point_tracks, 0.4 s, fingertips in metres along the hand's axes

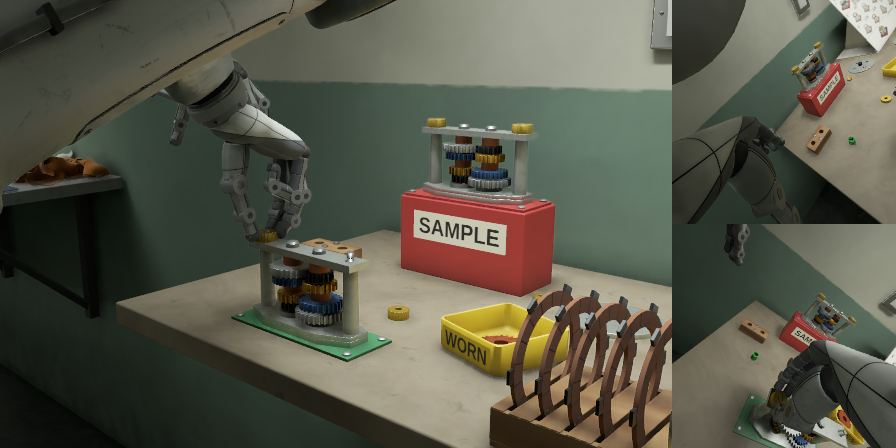R -80 2 851, 1 97 23, 78 -15 61, 16, tips 16 33 134, 26 65 135, 8 66 135, -11 47 60. L -165 -126 1058, 1 97 22, -92 10 -38, 104, tips 9 10 133, 25 -112 135, 6 -113 135, -11 -113 131. Camera 303, -1 -97 -23
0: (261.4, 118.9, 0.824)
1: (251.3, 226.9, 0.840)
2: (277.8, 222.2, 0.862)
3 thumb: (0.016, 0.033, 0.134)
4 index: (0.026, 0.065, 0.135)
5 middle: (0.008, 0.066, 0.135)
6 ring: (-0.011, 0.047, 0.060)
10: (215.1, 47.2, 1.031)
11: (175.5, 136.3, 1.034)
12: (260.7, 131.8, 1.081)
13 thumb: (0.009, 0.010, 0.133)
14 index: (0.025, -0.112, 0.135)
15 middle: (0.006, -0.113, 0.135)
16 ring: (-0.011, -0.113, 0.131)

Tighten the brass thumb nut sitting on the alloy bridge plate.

0: (261.3, 118.9, 0.825)
1: (257.0, 225.7, 0.846)
2: (273.7, 223.3, 0.857)
3 thumb: (0.019, 0.065, 0.120)
4 index: (0.023, 0.050, 0.129)
5 middle: (0.006, 0.050, 0.127)
6 ring: (-0.011, 0.046, 0.061)
10: (215.4, 47.3, 1.031)
11: (175.7, 136.4, 1.034)
12: (261.0, 131.9, 1.081)
